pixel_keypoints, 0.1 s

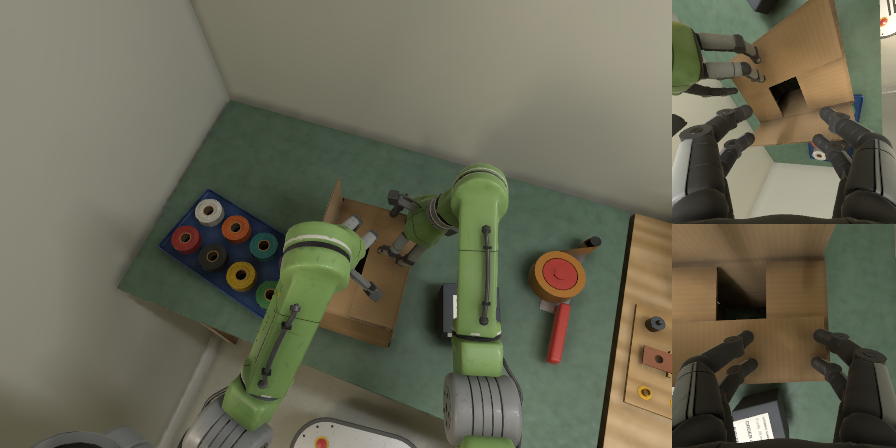R 121 21 900, -37 26 89, 32 -87 38, 66, tips 19 -41 147, 18 41 147, -18 41 147, -18 -41 146. L 13 51 782, 14 4 99, -67 74 7, 74, tips 18 47 147, 18 -43 146, -18 -44 147, -18 44 147. Base. Camera 1901, -6 -43 -90

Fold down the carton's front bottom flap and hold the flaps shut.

R594496511556547510566492510t500499500i500500500m500500500r500500501 L487564481478573488523532479t500497500i500510499m500510499r500489499
